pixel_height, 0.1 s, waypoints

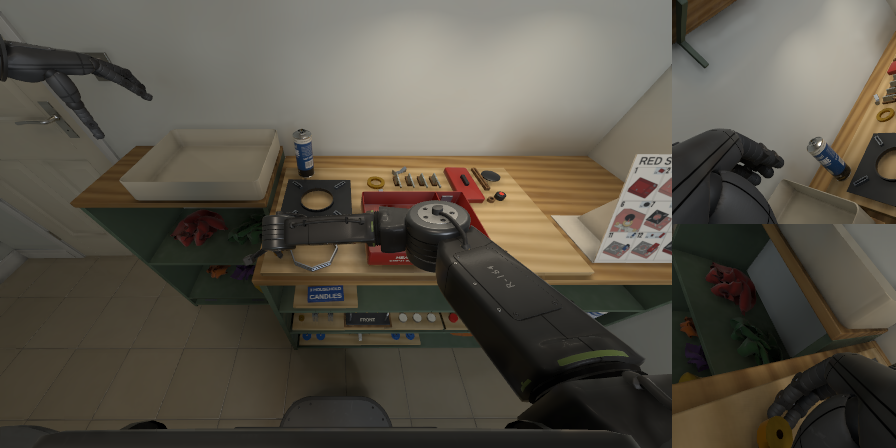R -166 530 373, 5 100 3, -51 0 86, 22, tips 13 22 105, 20 56 106, 5 57 105, -8 34 55, -18 33 50. L -359 155 390, 16 95 26, -50 31 -81, 81, tips 13 10 103, 18 -89 104, 3 -90 105, -11 -90 102, -24 -88 86. Base. Head 0 48. Camera 563, 0 74 67, 100 0 0

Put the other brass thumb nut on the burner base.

R277250033500500500483t499500500i499493500m500495500r500500499l500500500 L121112407 B500500500 E496500
